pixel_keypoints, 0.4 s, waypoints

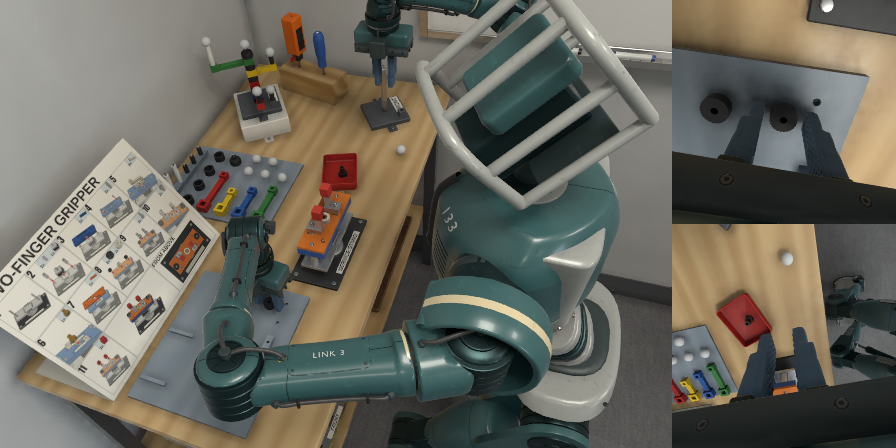R 105 -309 1156, 10 66 75, 93 20 -30, 18. L -135 155 1086, 9 66 75, 90 27 -35, 37. Base. Camera 931, -10 -65 -75

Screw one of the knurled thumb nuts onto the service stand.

R546207501539283500556286500 L420559500441618502424609497 B500500500
